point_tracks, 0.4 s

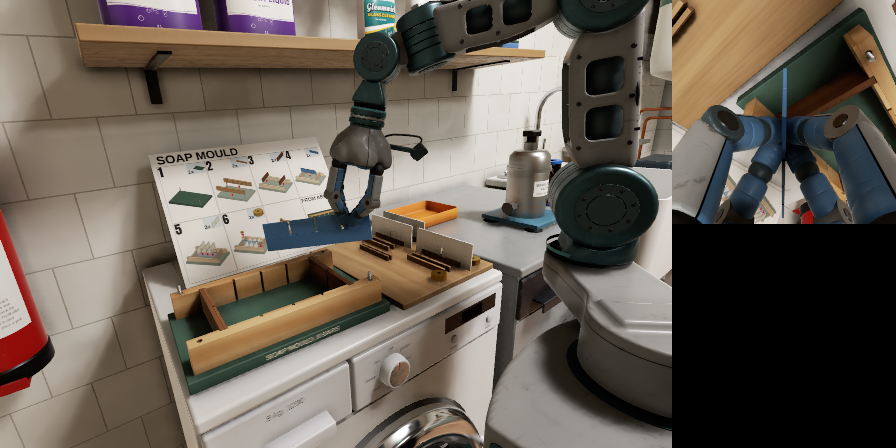R 23 -15 638, -17 94 31, -78 7 -63, 2, tips 0 -11 156, 11 0 156, 0 11 157, -11 0 157. Base. Camera 327, -7 -95 -30
0: (360.5, 148.8, 0.600)
1: (352.5, 214.7, 0.645)
2: (343.3, 215.4, 0.631)
3: (0.000, -0.011, 0.156)
4: (0.011, 0.000, 0.156)
5: (0.000, 0.011, 0.157)
6: (-0.011, 0.000, 0.157)
base: (0.000, 0.000, 0.000)

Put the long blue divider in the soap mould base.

0: (329.6, 158.3, 0.576)
1: (318.2, 228.1, 0.606)
2: (313.5, 229.5, 0.588)
3: (0.000, 0.013, 0.140)
4: (-0.023, 0.000, 0.128)
5: (0.000, -0.027, 0.127)
6: (0.025, 0.000, 0.128)
